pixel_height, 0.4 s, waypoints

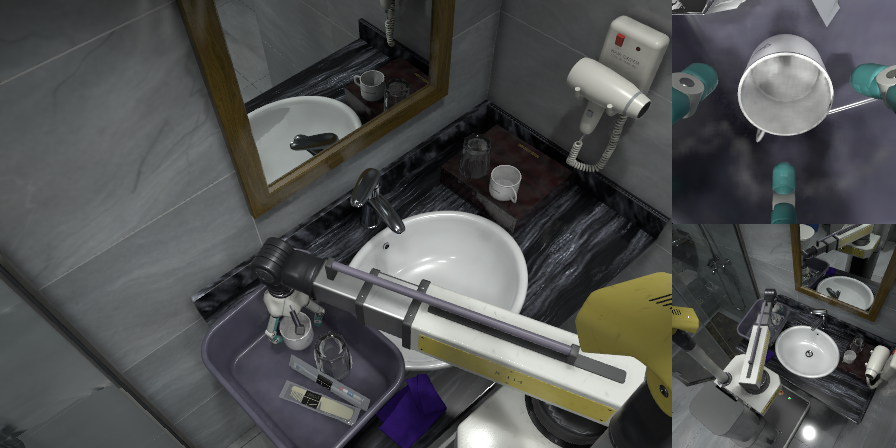R -205 1161 604, 1 100 1, -99 0 12, 92, tips 0 -54 147, 47 27 147, -47 27 146. Camera 1256, -8 80 60, 100 9 0

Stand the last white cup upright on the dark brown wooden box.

R296328048500500500501t500500500i501500500m499500500
